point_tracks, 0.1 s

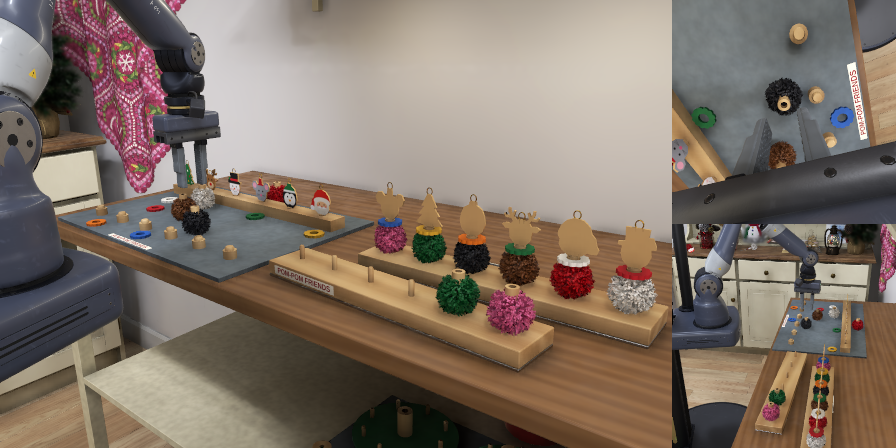R -266 -83 1112, 2 96 29, -71 22 -67, 30. Base. Camera 348, -3 -96 -29
0: (184.8, 112.7, 1.078)
1: (202.6, 176.0, 1.129)
2: (179.0, 180.5, 1.095)
base: (0.000, 0.000, 0.000)

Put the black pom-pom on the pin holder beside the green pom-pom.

0: (186.3, 123.5, 1.082)
1: (203.9, 186.1, 1.133)
2: (180.5, 190.9, 1.100)
